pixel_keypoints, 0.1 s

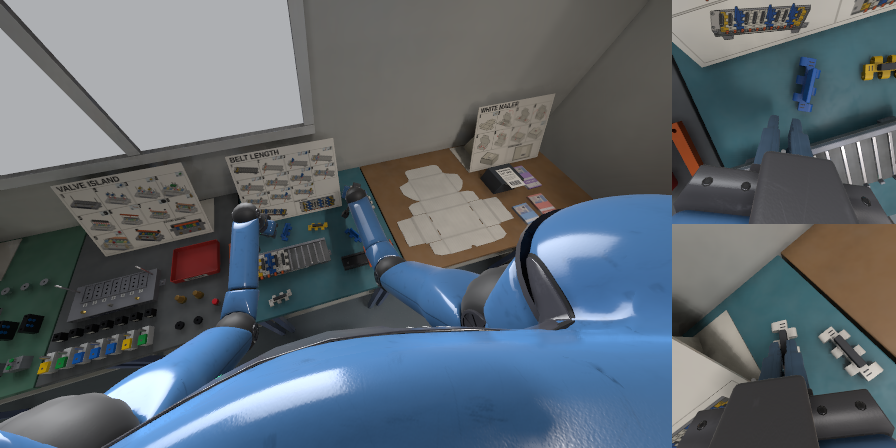R 77 -145 1019, 2 -23 97, 97 24 4, 8. L -255 39 881, 5 29 95, 98 17 -11, 15. Base. Camera 848, 0 -53 -85

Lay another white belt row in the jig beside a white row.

R515467456512461462515462462 L423500500 B500500500
